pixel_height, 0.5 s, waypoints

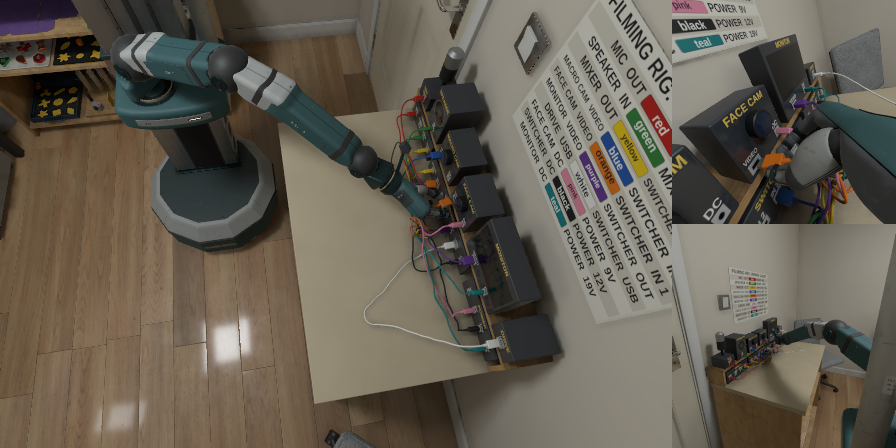R 302 879 420, 85 48 21, 24 0 -97, 8, tips 15 30 124, 15 61 125, 7 45 63. Base. Camera 996, 3 92 38, 100 -4 0

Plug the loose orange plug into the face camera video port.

R445202117500500500492t502515496i502486496m500500500 B500500500
